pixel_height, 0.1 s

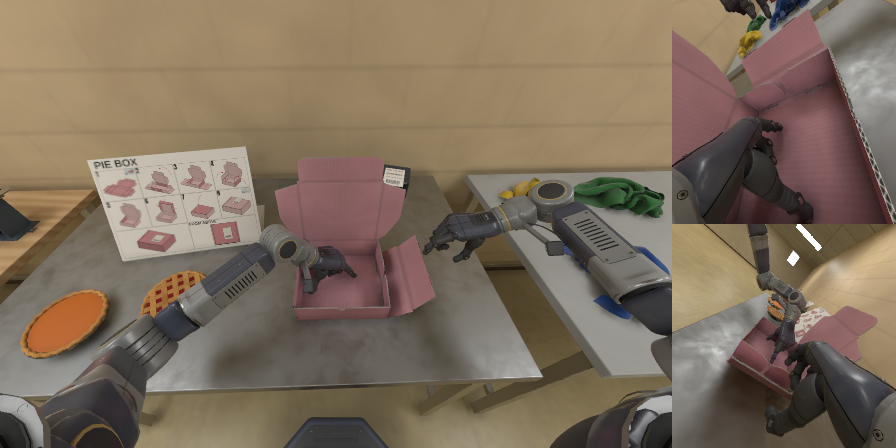R 258 473 365, -34 94 0, -94 -34 -1, 48, tips 18 7 119, 16 92 123, 5 48 98, -10 38 83, -20 36 69. L -11 602 372, 0 100 1, -91 0 -42, 76, tips 20 17 121, 24 -113 121, 5 -34 76, -9 -33 67, -20 -34 61. Base. Head 0 45. Camera 612, 0 71 71, 100 0 0

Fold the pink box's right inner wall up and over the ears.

R441254139500500500548t498482505i504511502m499557527r497561540l493553539 L332282003500499500485t509496501i500502501m500500500r500500500l501500500 B500500500
